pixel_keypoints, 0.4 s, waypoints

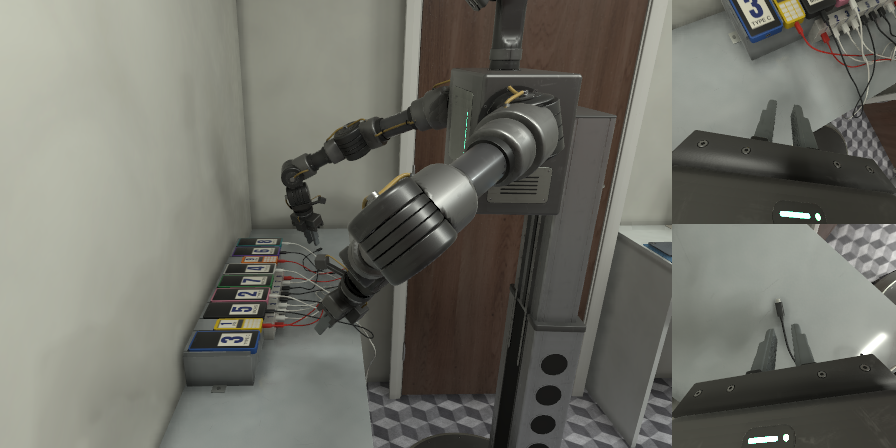R -84 62 1729, 21 79 58, 79 20 -57, 22. L -22 212 991, -45 65 61, 62 -27 74, 22. Base. Camera 1502, 0 -94 -34

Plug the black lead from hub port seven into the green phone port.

R473496523477532522486535522 L515601500 B500500500
